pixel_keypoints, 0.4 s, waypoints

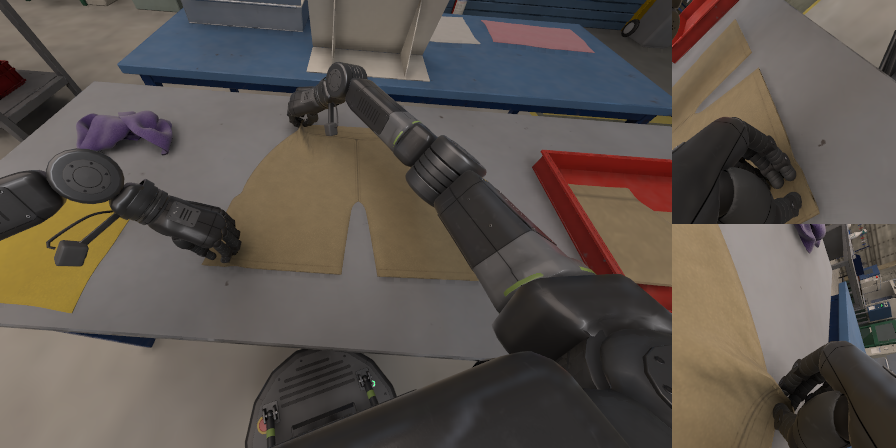R -93 -298 717, -6 8 100, -99 -15 -4, 0, tips 16 47 119, 20 61 124, 4 60 124, -13 60 122, -28 62 109. L -235 62 475, -5 55 84, -100 -7 -1, 11, tips 15 -35 123, 21 -60 124, 4 -61 125, -13 -61 122, -28 -63 109. Base. Head -17 49. Camera 459, 5 -54 -84

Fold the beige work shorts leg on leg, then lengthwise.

R465316505471352505465350505t503520489i500481493m500492497r500497500l500497500 L355496504377546503387546503t500495501i500504501m500507501r500508500l501508500 B500500500 E500500
